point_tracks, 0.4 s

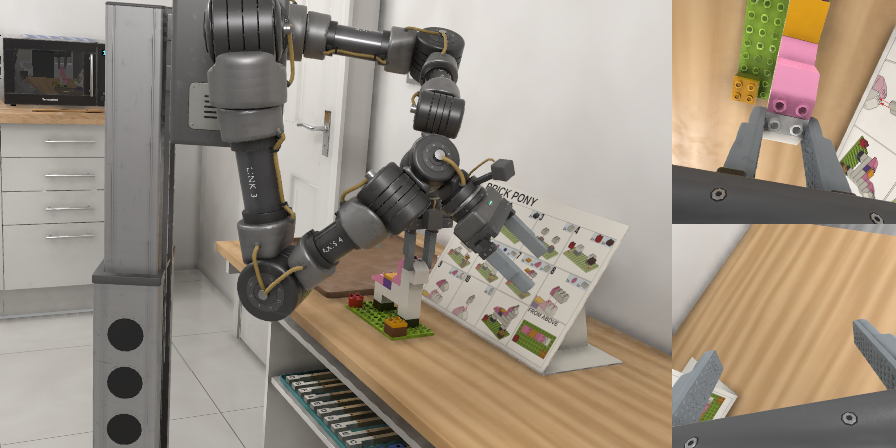R 284 59 1170, 71 70 0, -37 38 -85, 110. L 156 75 1541, -8 97 24, 89 -4 45, 30. Base. Camera 566, 7 -97 -24
0: (471.2, 206.0, 1.171)
1: (537.0, 246.0, 1.226)
2: (522.2, 283.5, 1.115)
10: (423.1, 201.0, 1.512)
11: (427.7, 261.2, 1.552)
12: (405.6, 262.9, 1.529)
base: (0.000, 0.000, 0.000)

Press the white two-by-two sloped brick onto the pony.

0: (471.6, 205.7, 1.171)
1: (537.4, 245.8, 1.226)
2: (522.6, 283.3, 1.115)
10: (423.1, 202.1, 1.512)
11: (430.9, 262.0, 1.556)
12: (402.2, 264.3, 1.526)
